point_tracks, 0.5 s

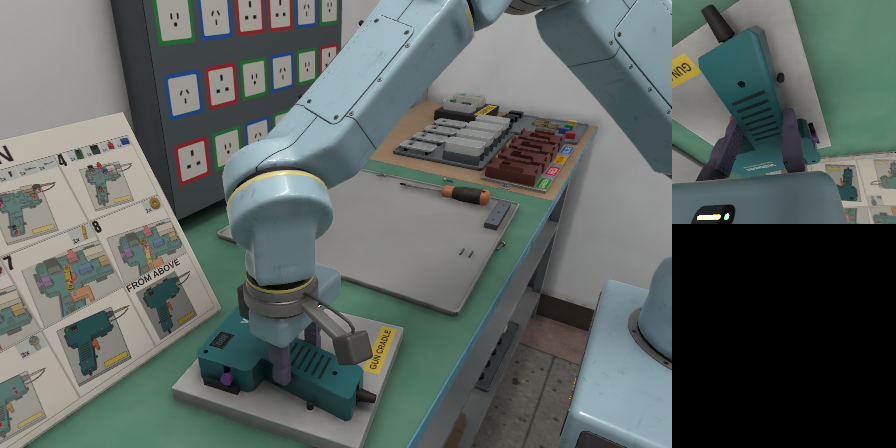R -53 149 497, -1 89 46, -52 39 -76, 45. Base. Camera 414, 1 -89 -46
0: (279.6, 269.4, 0.442)
1: (302.2, 348.9, 0.522)
2: (264.2, 388.0, 0.472)
base: (0.000, 0.000, 0.000)

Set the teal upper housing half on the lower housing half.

0: (279.8, 269.4, 0.442)
1: (306.3, 345.0, 0.528)
2: (259.4, 393.1, 0.466)
